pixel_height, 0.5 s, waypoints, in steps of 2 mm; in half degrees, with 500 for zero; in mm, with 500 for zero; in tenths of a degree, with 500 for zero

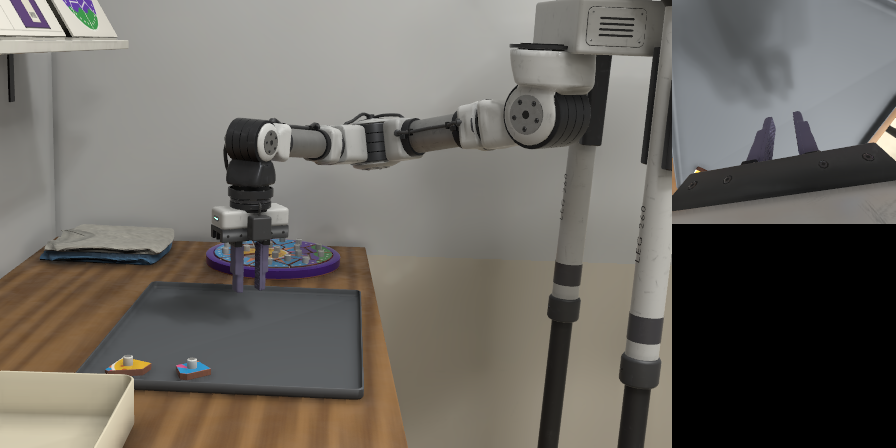R -121 376 1346, 0 100 1, 87 0 49, 26. Base. Camera 1184, 1 20 98, 100 -4 0

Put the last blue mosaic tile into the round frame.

R200327399499493500500
